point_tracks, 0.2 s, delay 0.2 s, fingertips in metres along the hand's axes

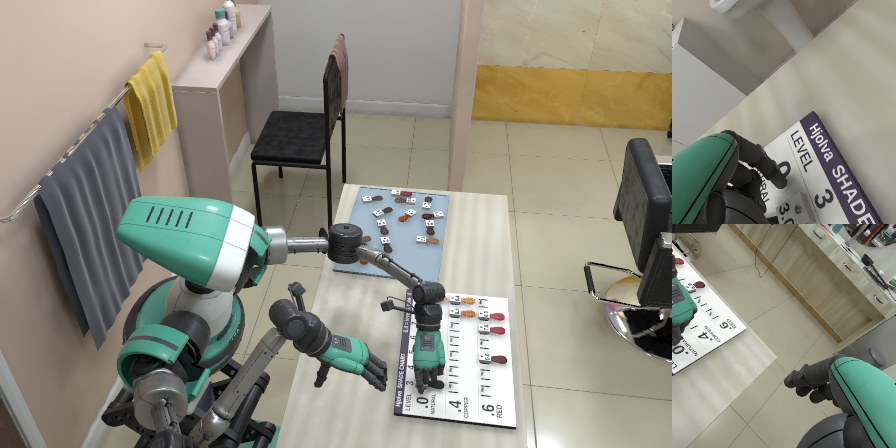R 25 300 1285, 3 79 61, 99 -9 6, 96, tips 15 -12 123, 21 106 124, 4 106 125, -13 107 122, -28 104 102. L 213 387 1658, 7 78 62, 11 -62 78, 29, tips 15 -18 125, 15 -79 125, 7 -44 68, -10 -42 60, -22 -40 54. Base. Camera 2191, -2 -79 -61
0: (346.9, 335.5, 1.212)
1: (318.3, 381.2, 1.281)
2: (377.9, 375.0, 1.289)
3 thumb: (0.015, -0.012, 0.123)
4 index: (0.021, 0.106, 0.124)
5 middle: (0.004, 0.106, 0.125)
6 ring: (-0.013, 0.107, 0.122)
7 little: (-0.028, 0.104, 0.102)
10: (420.8, 345.7, 1.584)
11: (420.5, 370.2, 1.677)
12: (420.3, 385.9, 1.639)
13 thumb: (0.015, -0.018, 0.125)
14 index: (0.015, -0.079, 0.125)
15 middle: (0.007, -0.044, 0.068)
16 ring: (-0.010, -0.042, 0.060)
17 little: (-0.022, -0.040, 0.054)
base: (0.000, 0.000, 0.000)

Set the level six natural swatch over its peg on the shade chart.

0: (346.7, 335.4, 1.211)
1: (318.1, 381.1, 1.281)
2: (377.7, 374.9, 1.289)
10: (415.6, 325.3, 1.594)
11: (415.3, 350.9, 1.687)
12: (415.3, 366.3, 1.648)
13 thumb: (0.015, -0.016, 0.125)
14 index: (0.015, -0.078, 0.126)
15 middle: (0.006, -0.044, 0.074)
16 ring: (-0.010, -0.041, 0.065)
17 little: (-0.021, -0.039, 0.058)
